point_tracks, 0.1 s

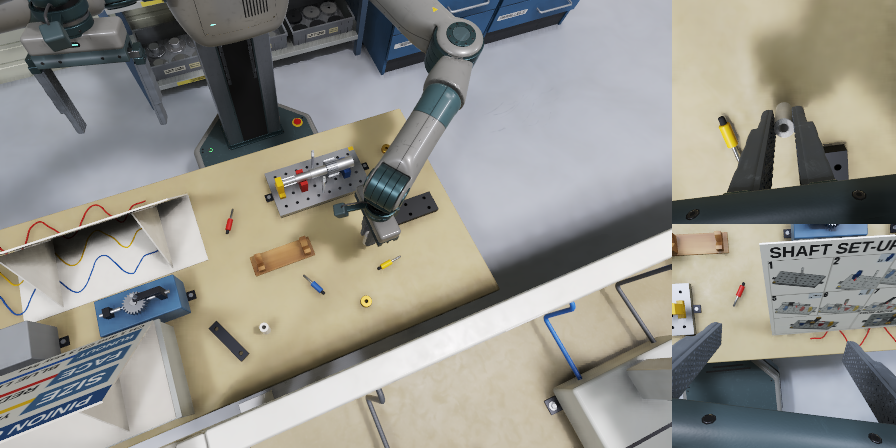R -380 -184 691, -1 59 81, -98 14 -12, 128. L 79 30 961, -5 38 92, -37 -87 33, 19. Camera 942, 6 -38 -93
0: (85.9, 55.3, 0.593)
1: (163.4, 114.1, 0.699)
2: (75.6, 123.4, 0.682)
10: (374.6, 216.1, 0.850)
11: (364.2, 228.6, 0.967)
12: (370.5, 242.3, 0.954)

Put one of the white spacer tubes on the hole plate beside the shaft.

0: (85.9, 55.0, 0.593)
1: (163.4, 113.9, 0.699)
2: (75.5, 123.2, 0.682)
10: (377.2, 207.4, 0.811)
11: (367.6, 224.9, 0.925)
12: (371.0, 232.3, 0.918)
